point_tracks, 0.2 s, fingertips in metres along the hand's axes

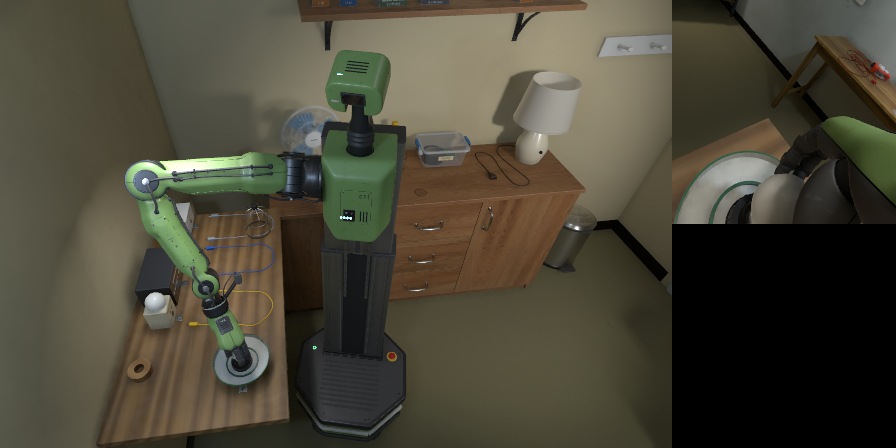R -272 342 1103, -5 67 74, 52 65 -55, 54, tips 12 12 124, 25 81 126, 7 82 125, -10 40 62. Base. Camera 1120, 0 -73 -68
0: (230.5, 326.0, 1.014)
1: (231.6, 335.8, 1.123)
2: (242.1, 357.9, 1.082)
3 thumb: (0.012, 0.012, 0.124)
4 index: (0.025, 0.081, 0.126)
5 middle: (0.007, 0.082, 0.125)
6 ring: (-0.010, 0.040, 0.062)
base: (0.000, 0.000, 0.000)

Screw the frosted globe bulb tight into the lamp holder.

0: (233.1, 324.5, 1.015)
1: (226.2, 340.4, 1.110)
2: (247.9, 353.3, 1.090)
4 index: (0.025, 0.080, 0.126)
5 middle: (0.007, 0.081, 0.124)
